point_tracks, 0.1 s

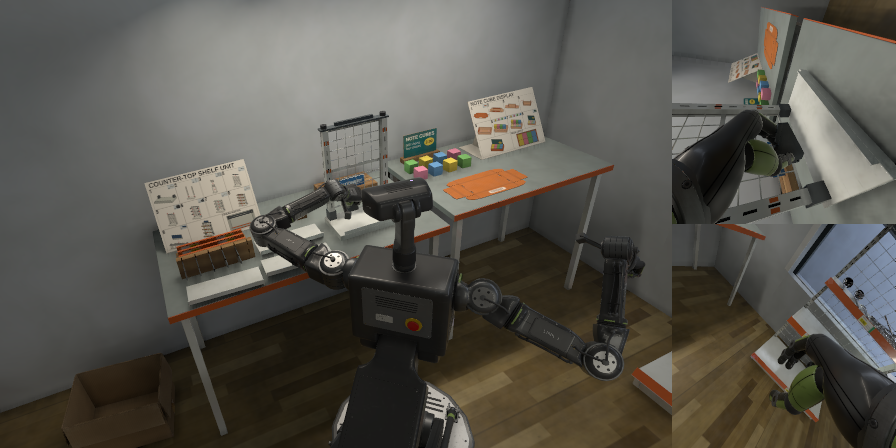R 838 169 1361, 14 81 57, 77 -45 45, 42, tips 15 18 124, 24 75 125, 6 75 125, -10 40 66, -21 39 59. L 60 -77 1862, -17 33 93, -91 31 -28, 0, tips 15 -40 124, 23 -53 126, 7 -53 125, -10 -42 56, -22 -42 51. Base. Camera 1798, -7 -84 -53
0: (623.1, 248.4, 1.293)
1: (609.2, 284.8, 1.347)
2: (619.3, 274.3, 1.375)
3: (0.015, 0.018, 0.124)
4: (0.024, 0.075, 0.125)
5: (0.006, 0.075, 0.125)
6: (-0.010, 0.040, 0.066)
7: (-0.021, 0.039, 0.059)
10: (355.9, 192.6, 1.751)
11: (347.4, 204.9, 1.860)
12: (351.8, 203.4, 1.865)
13: (0.015, -0.040, 0.124)
14: (0.023, -0.053, 0.126)
15: (0.007, -0.053, 0.125)
16: (-0.010, -0.042, 0.056)
17: (-0.022, -0.042, 0.051)
base: (0.000, 0.000, 0.000)

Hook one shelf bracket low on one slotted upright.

5: (0.006, 0.076, 0.125)
7: (-0.021, 0.040, 0.059)
10: (367.5, 187.9, 1.771)
11: (358.7, 200.4, 1.880)
12: (363.0, 199.0, 1.885)
13: (0.016, -0.052, 0.120)
14: (0.023, -0.047, 0.123)
15: (0.006, -0.048, 0.122)
16: (-0.011, -0.041, 0.057)
17: (-0.021, -0.041, 0.051)
